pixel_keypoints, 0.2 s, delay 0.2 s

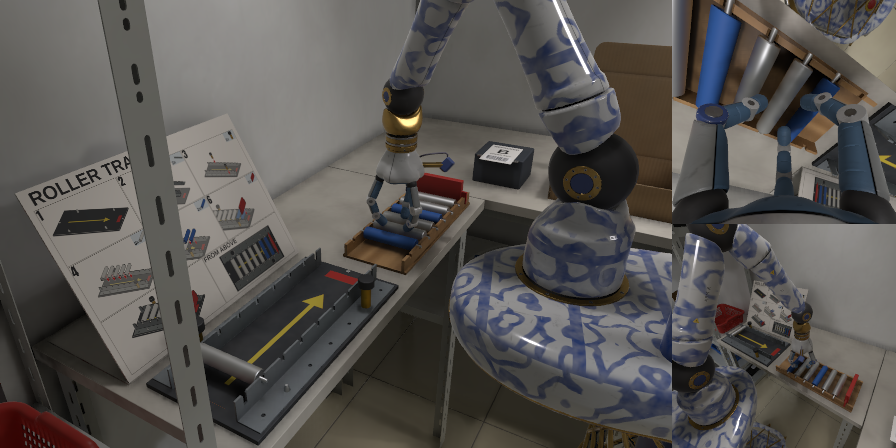R 125 -11 1115, 2 89 46, -52 40 -76, 43, tips 0 -30 146, 26 15 147, -26 15 146. Base. Camera 562, -2 -89 -46

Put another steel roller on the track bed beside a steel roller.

R563425509567499507554515511t500500500i501500500m500500500 B500500500
